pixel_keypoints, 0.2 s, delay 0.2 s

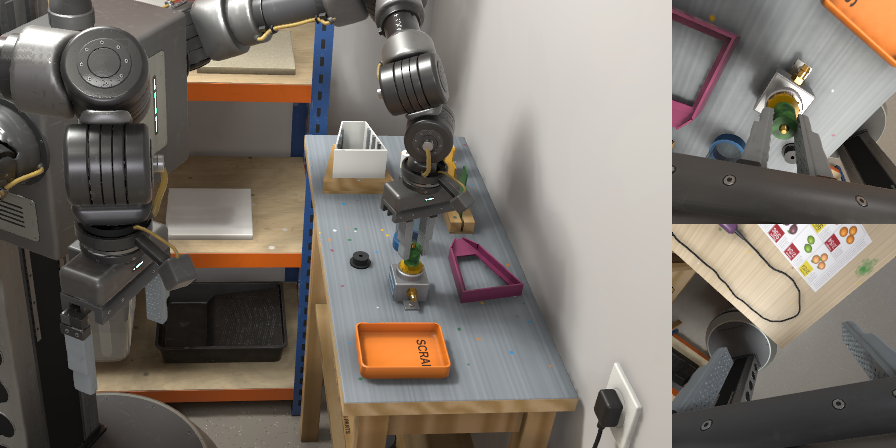R -214 120 940, -7 83 55, -42 48 -77, 110. L 122 38 1475, -7 83 55, -90 19 -40, 22. Base. Camera 926, 7 -83 -55

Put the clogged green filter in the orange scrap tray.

R279531500 L588400474568505475589498474
